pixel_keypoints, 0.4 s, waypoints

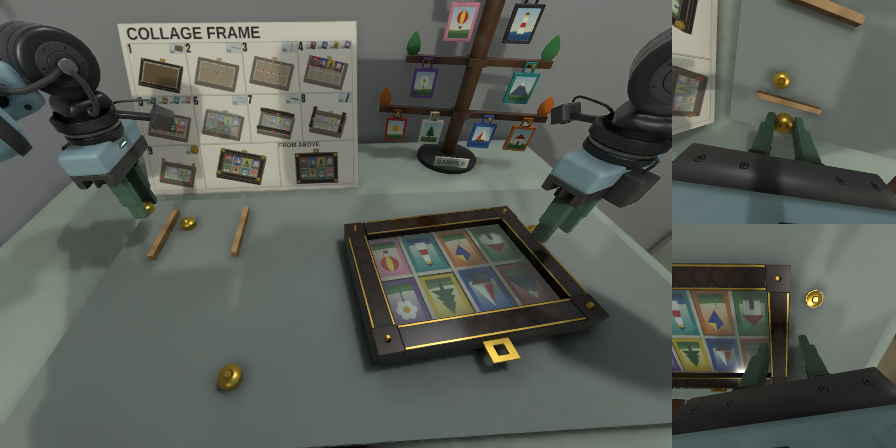R 319 5 395, 0 71 70, 92 -27 27, 40. L -317 -33 447, 1 71 70, 11 70 -71, 25. Base. Camera 370, 0 -71 -70

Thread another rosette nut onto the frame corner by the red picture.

R772377567718503529717467576 L296366373341491405334469389 B500500500
